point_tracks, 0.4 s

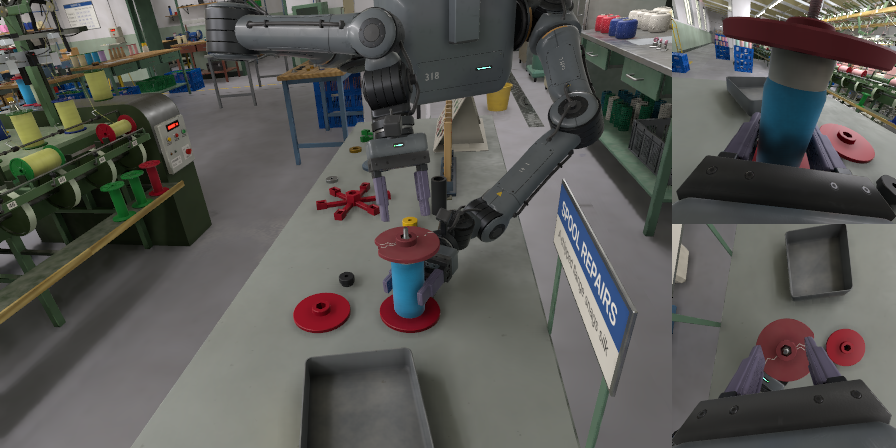R 115 -21 709, 15 99 7, -99 15 -2, 57. L 127 120 775, -61 52 -61, -78 -21 59, 61. Base. Camera 544, -12 -88 -47
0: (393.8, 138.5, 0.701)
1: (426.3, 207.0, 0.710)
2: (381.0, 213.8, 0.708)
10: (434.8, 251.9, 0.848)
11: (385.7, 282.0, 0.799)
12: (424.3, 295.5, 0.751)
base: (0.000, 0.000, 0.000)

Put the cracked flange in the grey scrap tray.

0: (393.9, 147.1, 0.708)
1: (425.7, 214.9, 0.717)
2: (380.7, 221.4, 0.716)
10: (434.9, 251.8, 0.848)
11: (388.0, 282.6, 0.796)
12: (421.9, 294.5, 0.754)
